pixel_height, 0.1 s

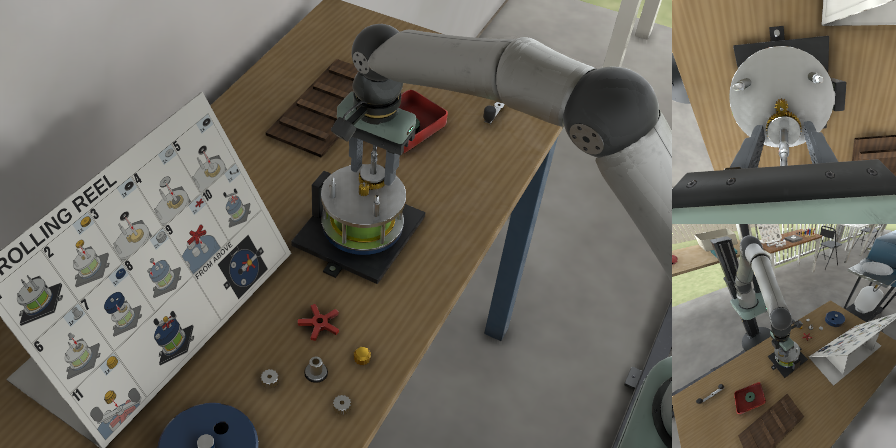R 64 937 980, 0 100 0, -86 0 50, 49. Camera 1056, 0 74 68, 100 -1 0

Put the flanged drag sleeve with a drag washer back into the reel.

R373163130500500500500
